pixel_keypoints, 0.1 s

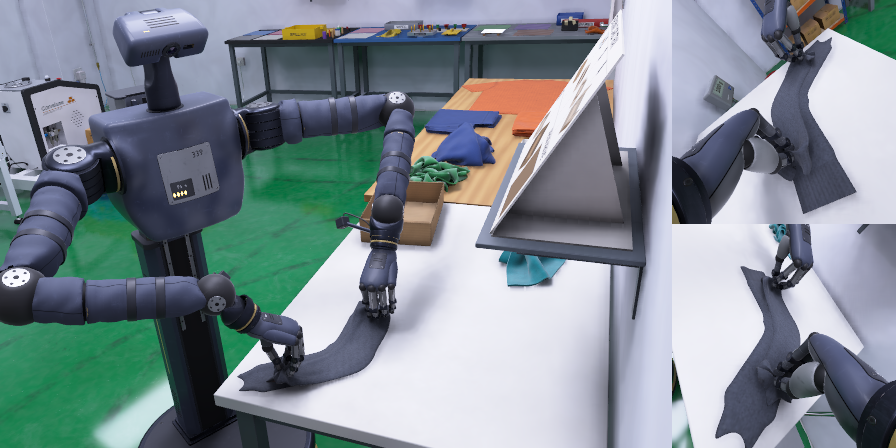R -98 272 1180, 10 90 43, 96 -20 21, 0, tips 15 36 125, 22 49 125, 4 48 125, -13 47 122, -28 49 110. L 81 191 1318, 7 91 41, 31 -41 86, 0, tips 15 -36 125, 22 -50 126, 4 -50 126, -12 -47 122, -28 -49 110. Base. Camera 1575, -8 -90 -42

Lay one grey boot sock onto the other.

R439632509t501515495i499492497m501496498r500501500l500500500 L529562506532630505530637505t502484495i499508497m500504498r500500500l500500500 B500500500
